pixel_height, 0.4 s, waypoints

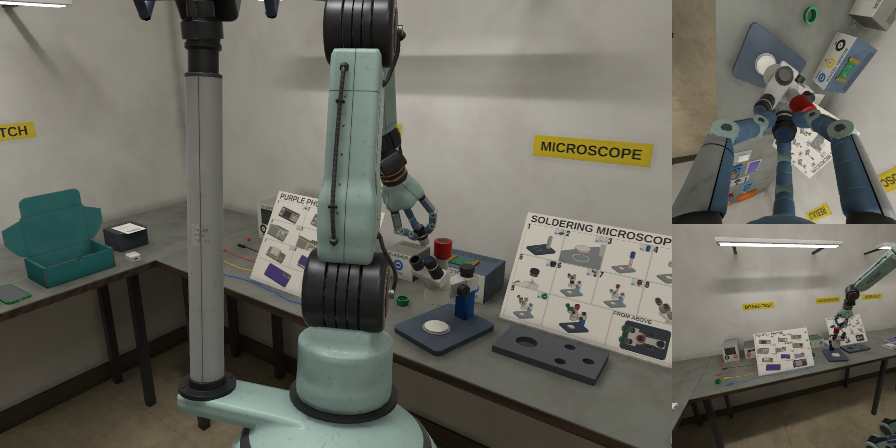R 186 387 1141, 40 88 27, 67 -48 56, 23, tips 0 -18 146, 17 10 146, -18 11 147. Base. Camera 686, 0 31 95, 100 1 0

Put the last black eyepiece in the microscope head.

R404240265502490488485t500515493i481490489m520487488 B500500500
